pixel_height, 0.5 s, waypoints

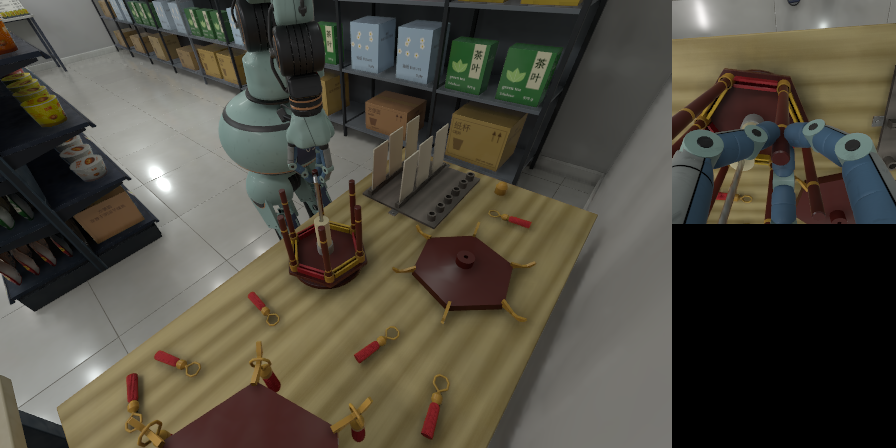R -74 386 558, -1 100 0, 97 1 23, 6, tips 0 -12 145, 8 4 145, -10 6 145. Base. Camera 562, -5 69 72, 100 8 0

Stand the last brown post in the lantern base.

R316180162501500500507t500520488i475486481m525486481 B500500500
